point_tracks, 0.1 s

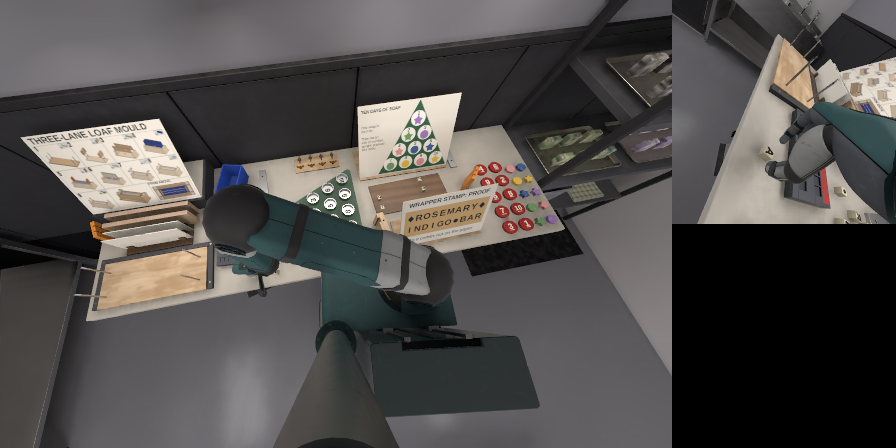R -319 182 846, -1 34 94, -99 -14 4, 20, tips 15 22 124, 15 72 125, 6 43 73. Base. Head -3 68. Camera 893, 0 -37 -93
0: (237.8, 266.0, 0.733)
1: (255.6, 272.0, 0.845)
2: (245.3, 270.5, 0.847)
3: (0.015, 0.022, 0.124)
4: (0.015, 0.072, 0.125)
5: (0.006, 0.043, 0.073)
base: (0.000, 0.000, 0.000)
head: (-0.046, 1.187)

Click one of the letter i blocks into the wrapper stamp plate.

0: (235.3, 259.6, 0.703)
1: (254.4, 266.8, 0.815)
2: (243.8, 264.9, 0.817)
4: (0.015, 0.071, 0.125)
